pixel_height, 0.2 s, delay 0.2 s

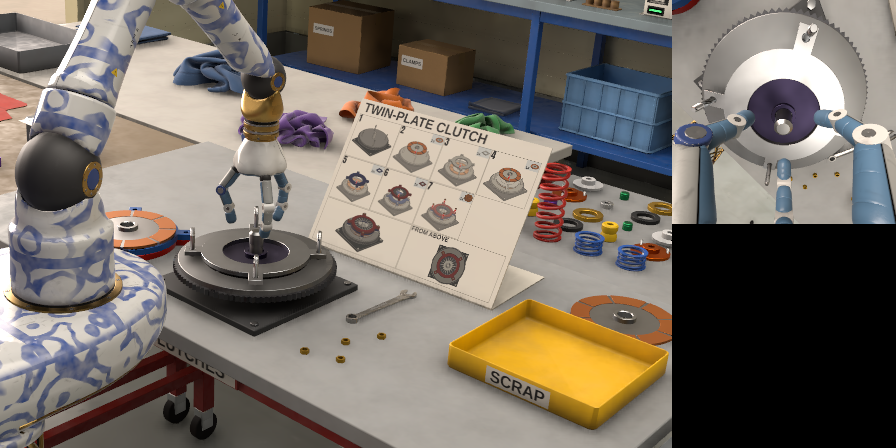R -97 690 1714, -1 100 0, 98 1 -20, 76, tips 0 -45 146, 40 23 147, -40 23 147. Base. Camera 822, 2 37 93, 100 -6 0

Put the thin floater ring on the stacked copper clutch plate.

R255242086500499500499i500500500m500500500 B500500500
